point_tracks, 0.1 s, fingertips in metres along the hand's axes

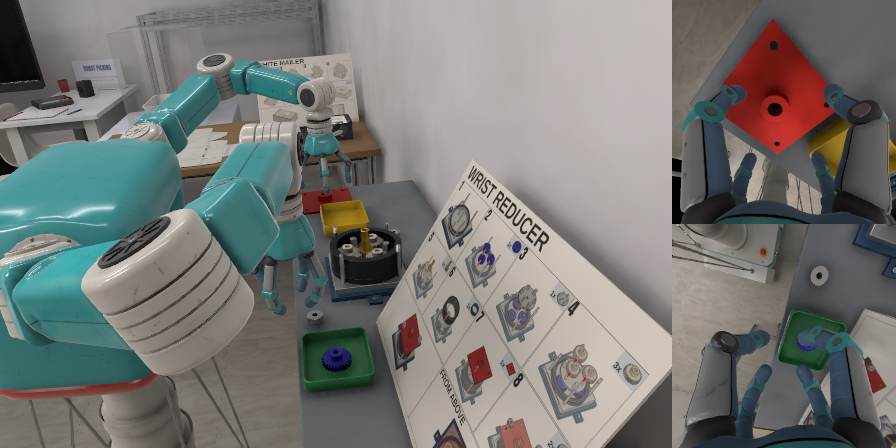R -64 101 721, 7 90 44, 91 12 -40, 44, tips 0 -29 123, 29 0 123, 0 29 123, -28 0 123. L -28 -106 1263, 8 90 43, 99 -11 6, 101, tips 0 59 123, 57 0 124, 0 -56 124, -57 0 124. Base. Camera 510, -8 -90 -43
0: (280.0, 217.9, 0.668)
1: (270.4, 290.4, 0.733)
2: (310.0, 298.5, 0.708)
3 thumb: (0.000, -0.029, 0.123)
4 index: (0.029, 0.000, 0.123)
5 middle: (0.000, 0.029, 0.123)
6 ring: (-0.028, 0.000, 0.123)
10: (319.4, 133.1, 1.211)
11: (347.9, 177.7, 1.266)
12: (299.3, 183.0, 1.259)
13 thumb: (0.000, 0.059, 0.123)
14 index: (0.057, 0.000, 0.124)
15 middle: (0.000, -0.056, 0.124)
16 ring: (-0.057, 0.000, 0.124)
base: (0.000, 0.000, 0.000)

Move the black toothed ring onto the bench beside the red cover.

0: (280.5, 218.1, 0.668)
1: (270.6, 290.6, 0.733)
2: (310.6, 298.8, 0.708)
10: (322.5, 129.0, 1.160)
11: (357.2, 175.2, 1.217)
12: (296.1, 181.7, 1.208)
13 thumb: (0.000, 0.071, 0.124)
14 index: (0.072, 0.000, 0.123)
15 middle: (0.000, -0.073, 0.123)
16 ring: (-0.073, 0.000, 0.124)
